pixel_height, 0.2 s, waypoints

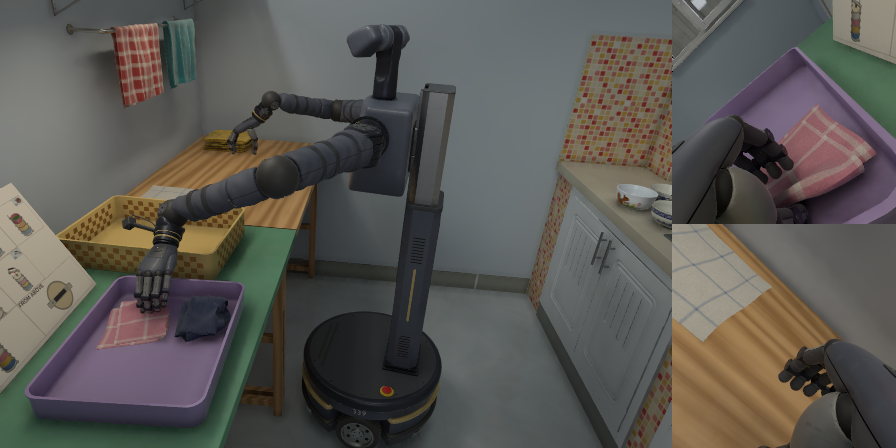R -328 551 1773, 0 100 0, -100 0 -4, 64, tips 15 7 124, 21 86 125, 4 86 125, -13 87 122, -28 89 109. L -390 649 891, -1 95 -30, 3 30 95, 34, tips 15 -22 124, 21 -71 125, 4 -71 125, -12 -72 122, -27 -74 109. Base. Camera 679, 2 43 90, 100 -5 0

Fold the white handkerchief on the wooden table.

R241151126500500500501t500500500i500500500m500500500r500500500l500499500 L149295048500500500502t500502500i500498500m500498500r500497500l500498500 B500500500
